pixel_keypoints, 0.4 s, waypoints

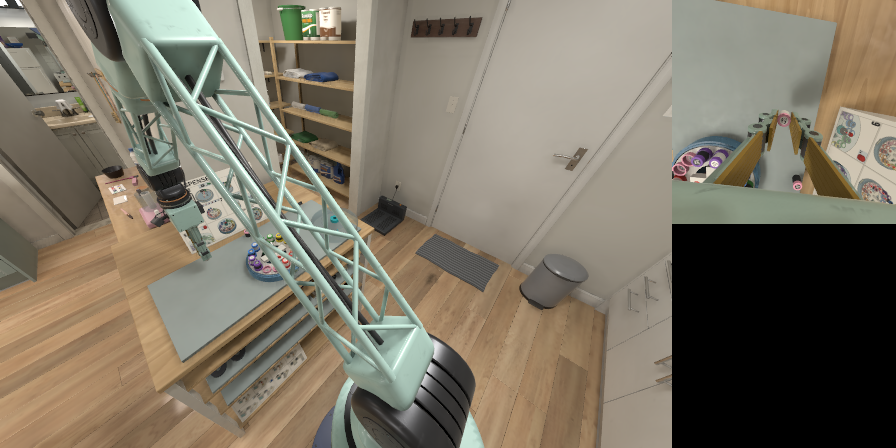R -517 110 872, -2 76 65, -72 -46 52, 25. Base. Camera 746, 0 -77 -63

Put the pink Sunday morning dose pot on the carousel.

R389504455400545457399536459 B500500500
